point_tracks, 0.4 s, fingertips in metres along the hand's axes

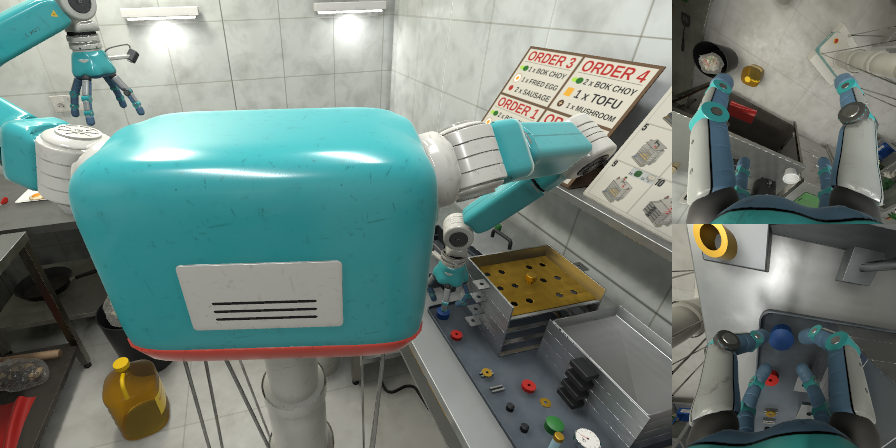R 289 200 989, 2 86 52, 93 17 -32, 46, tips 0 -30 123, 30 0 123, 0 30 123, -30 0 123. L -516 -255 851, 2 86 52, 100 -3 0, 126, tips 0 73 123, 73 0 123, 0 -73 123, -73 0 123. Base. Camera 746, -2 -86 -52
0: (451.4, 262.6, 0.927)
1: (432.4, 296.3, 1.000)
2: (458.2, 302.3, 0.978)
3 thumb: (0.000, -0.030, 0.123)
4 index: (0.030, 0.000, 0.123)
5 middle: (0.000, 0.030, 0.123)
6 ring: (-0.030, 0.000, 0.123)
10: (87.4, 52.3, 0.789)
11: (139.1, 109.4, 0.851)
12: (74.2, 111.1, 0.850)
13 thumb: (0.000, 0.073, 0.123)
14 index: (0.073, 0.000, 0.123)
15 middle: (0.000, -0.073, 0.123)
16 ring: (-0.073, 0.000, 0.123)
base: (0.000, 0.000, 0.000)

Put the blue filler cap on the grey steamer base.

0: (452.7, 266.7, 0.931)
1: (433.5, 300.2, 1.003)
2: (459.5, 306.0, 0.982)
10: (87.4, 52.4, 0.788)
11: (139.1, 109.4, 0.851)
12: (74.2, 111.2, 0.850)
